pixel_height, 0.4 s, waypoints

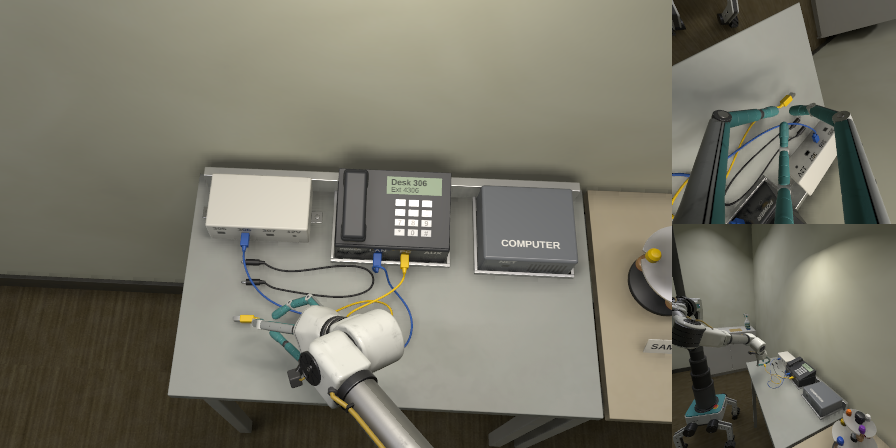R -126 1179 323, -55 77 30, -30 -53 80, 20, tips 0 -16 199, 14 8 200, -14 8 200. Base. Camera 1248, -1 92 40, 100 1 0

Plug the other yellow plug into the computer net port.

R250322034509493485500t500500501i500500500m499500500 B500500500
